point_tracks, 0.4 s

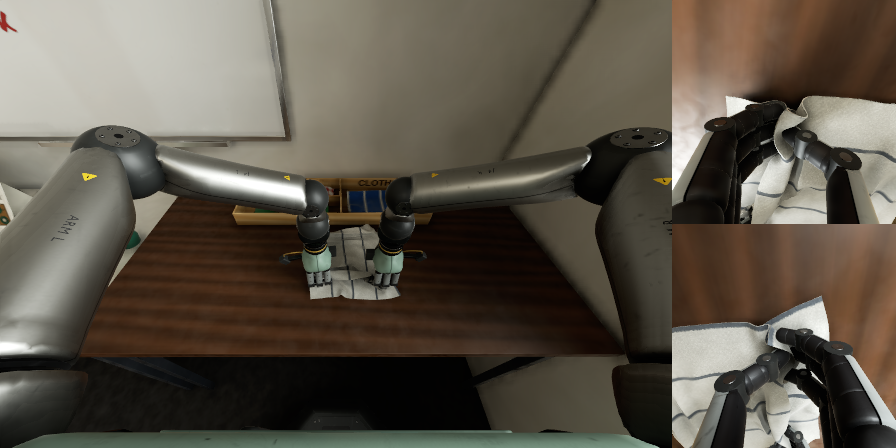R 135 160 664, 0 70 71, 0 71 -70, 0, tips 0 -3 142, 23 1 144, 0 13 148, -23 0 143. L -52 159 680, 0 70 72, -16 -71 69, 2, tips 0 7 141, 23 -10 144, 0 -13 145, -23 -10 144. Base. Head 0 46. Camera 616, 0 -69 -72
0: (387.3, 252.5, 0.579)
1: (380.1, 274.0, 0.671)
2: (381.0, 280.0, 0.657)
3: (0.000, -0.003, 0.142)
4: (0.023, 0.001, 0.144)
5: (0.000, 0.013, 0.148)
6: (-0.023, 0.000, 0.143)
10: (315.2, 251.6, 0.594)
11: (317.4, 272.3, 0.688)
12: (318.1, 278.7, 0.673)
13: (0.000, 0.007, 0.141)
14: (0.023, -0.010, 0.144)
15: (0.000, -0.013, 0.145)
16: (-0.023, -0.010, 0.144)
base: (0.000, 0.000, 0.000)
head: (0.000, 0.799)

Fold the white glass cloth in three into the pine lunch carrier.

0: (387.2, 252.4, 0.579)
1: (380.0, 274.0, 0.672)
2: (381.0, 279.9, 0.658)
3: (0.000, 0.007, 0.137)
5: (0.000, -0.001, 0.143)
6: (-0.023, 0.001, 0.144)
10: (314.8, 251.2, 0.598)
11: (317.0, 272.2, 0.691)
12: (317.7, 277.9, 0.677)
13: (0.000, 0.000, 0.138)
14: (0.023, -0.005, 0.143)
15: (0.000, -0.006, 0.143)
16: (-0.023, -0.006, 0.143)
